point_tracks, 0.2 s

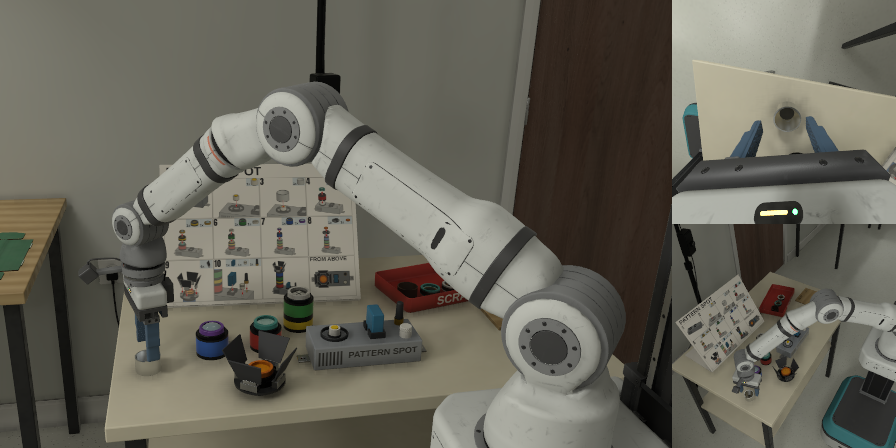R -323 205 1195, -4 94 34, -47 -32 82, 62. Base. Camera 666, 4 -94 -34
0: (143.2, 278.9, 1.154)
1: (152.9, 354.1, 1.161)
2: (141.2, 331.9, 1.229)
base: (0.000, 0.000, 0.000)

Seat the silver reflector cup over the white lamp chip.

0: (143.0, 282.7, 1.159)
1: (152.7, 357.5, 1.167)
2: (141.1, 335.2, 1.234)
